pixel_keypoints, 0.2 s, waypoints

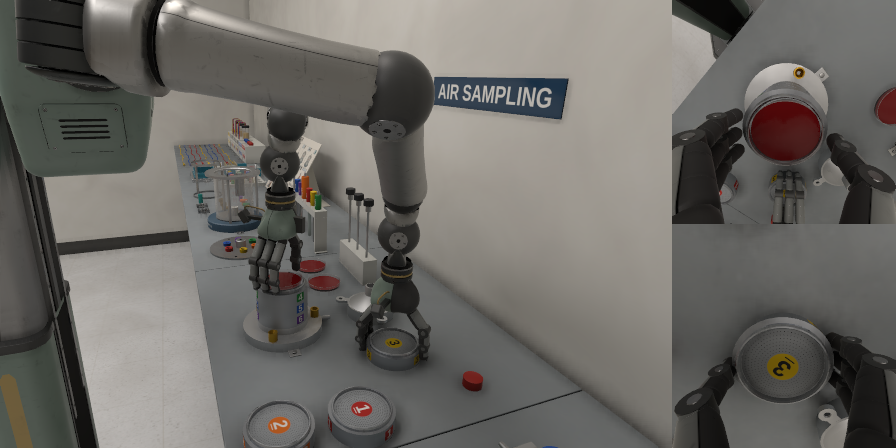R 114 239 871, 0 95 32, -91 -14 40, 103, tips 0 -62 146, 23 54 147, 0 59 147, -23 54 147. L -114 104 912, -3 95 31, 43 -27 86, 98, tips 0 60 145, 23 -54 147, 0 -56 147, -23 -55 147. Base. Camera 527, 2 -95 -32

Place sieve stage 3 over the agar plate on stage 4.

R558597500582688503530667496t500525500i500487500m500484500r500486500 L444491500458559497430588503t500499500i500498500m500500500r500498500 B500500500
